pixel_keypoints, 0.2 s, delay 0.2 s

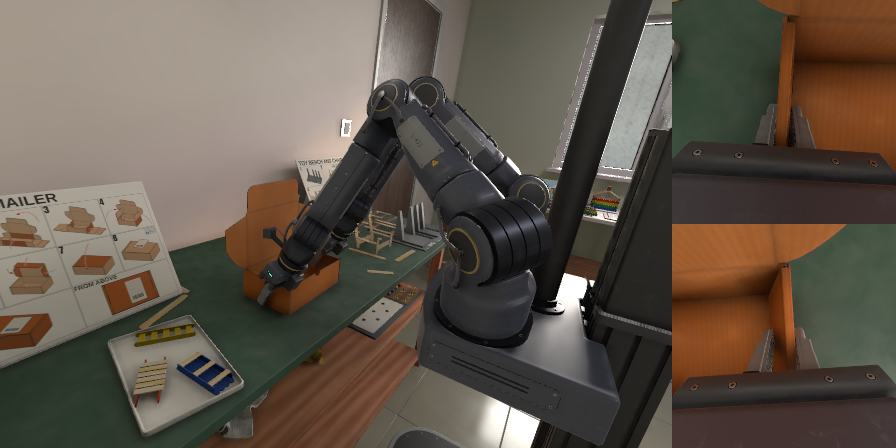R -59 110 996, -49 70 52, 52 -25 82, 24. L -173 183 825, -54 73 42, 52 -11 85, 16. Base. Camera 461, 9 -95 -30

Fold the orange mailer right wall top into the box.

R499511502476555506484550499 L453565504434611500426615507
